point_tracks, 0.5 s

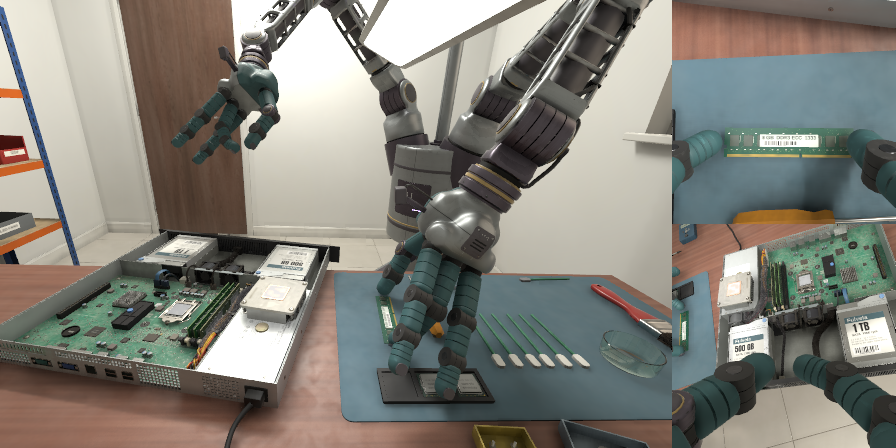R -224 -199 720, 2 90 -44, -95 15 27, 16, tips 0 -23 232, 37 163 208, 0 21 234, -37 165 206. L 103 147 539, -52 80 30, 1 -35 94, 117, tips 0 74 232, 37 -164 207, 0 -71 235, -37 -164 207. Camera 358, 4 -93 -36
0: (247.3, 104.0, 0.773)
1: (248.4, 138.6, 0.716)
2: (235.4, 142.0, 0.725)
3: (0.000, -0.023, 0.232)
4: (0.037, 0.163, 0.208)
5: (0.000, 0.021, 0.234)
6: (-0.037, 0.165, 0.206)
10: (434.1, 253.6, 0.502)
11: (386.8, 284.1, 0.603)
12: (399.9, 331.0, 0.475)
13: (0.000, 0.074, 0.232)
14: (0.037, -0.164, 0.207)
15: (0.000, -0.071, 0.235)
16: (-0.037, -0.164, 0.207)

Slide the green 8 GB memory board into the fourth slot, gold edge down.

0: (247.5, 103.7, 0.773)
1: (248.6, 138.2, 0.716)
2: (235.8, 141.6, 0.725)
3: (0.000, -0.024, 0.232)
10: (435.0, 252.6, 0.502)
11: (387.3, 283.5, 0.602)
12: (401.0, 330.3, 0.473)
15: (0.000, -0.072, 0.235)
